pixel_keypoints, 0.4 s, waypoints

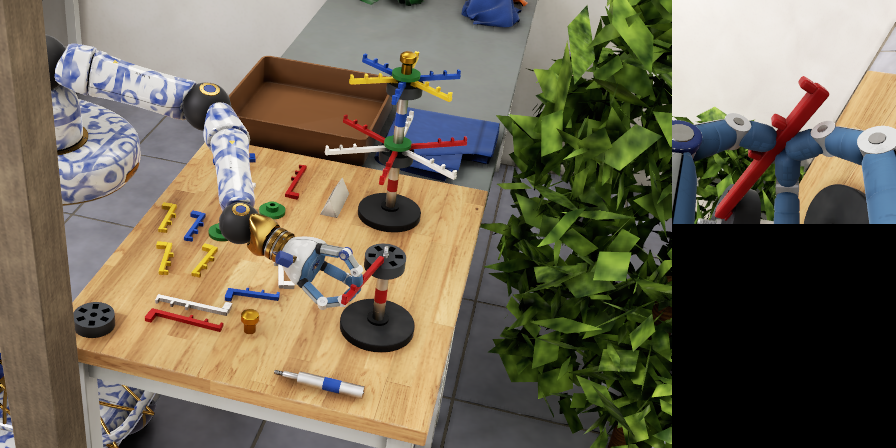R 40 113 1609, 84 46 -30, -22 79 58, 6, tips 0 -14 132, 6 7 130, -6 7 130. Base. Camera 1132, 7 -83 -55

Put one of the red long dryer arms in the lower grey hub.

R463547502522590502519603500t500512492i491491490m510491491 B499500500
